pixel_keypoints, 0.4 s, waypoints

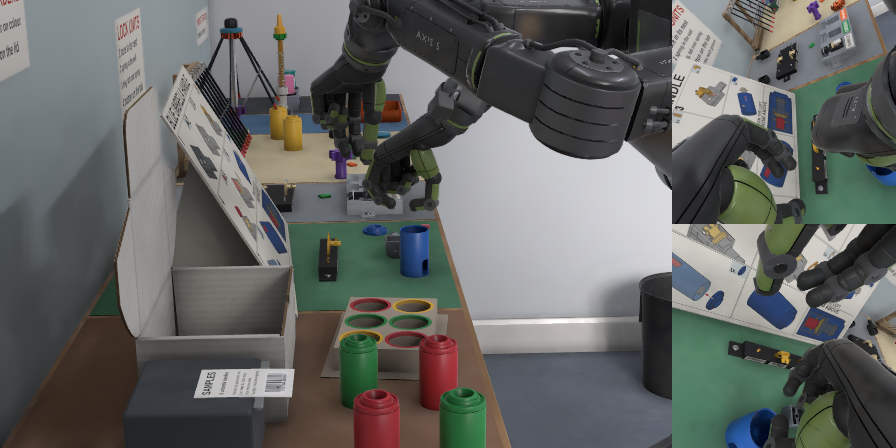R 89 -17 1492, 2 95 32, -90 -12 41, 10, tips 17 29 106, 18 64 108, 6 44 75, -10 40 66, -21 39 59. L 29 -94 1416, 2 96 28, 42 25 -87, 27, tips 15 -26 124, 23 -68 125, 7 -68 125, -10 -40 66, -22 -39 60. Base. Camera 486, -2 -96 -28

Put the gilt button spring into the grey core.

R548352495555480505540478499t500505499i502492497m500500499r500500499l500500500 L519290485530439484511427487t500500500i500500500m500500500r500500501l500500500 B500500500
